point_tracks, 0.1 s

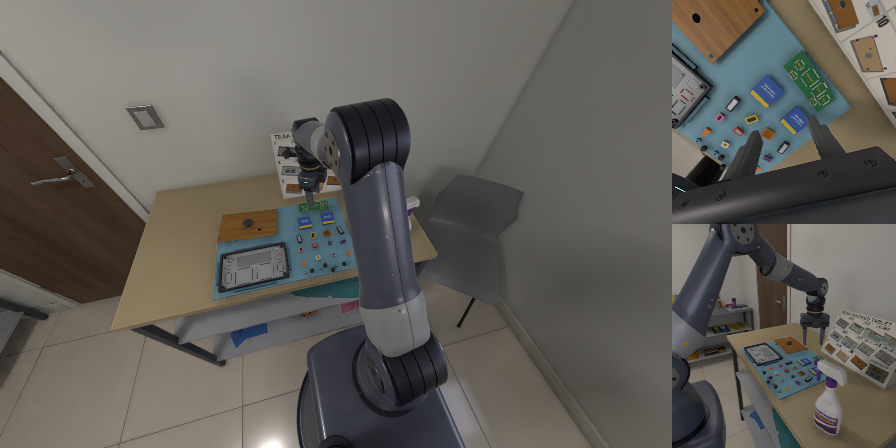R -74 -92 776, 0 64 77, 22 -75 62, 60. Base. Camera 676, 0 -63 -77
0: (309.8, 165.5, 0.683)
1: (309.3, 203.7, 0.751)
2: (316.0, 187.4, 0.800)
base: (0.000, 0.000, 0.000)

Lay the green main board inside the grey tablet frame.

0: (308.9, 167.7, 0.731)
1: (310.9, 203.7, 0.798)
2: (312.7, 187.9, 0.849)
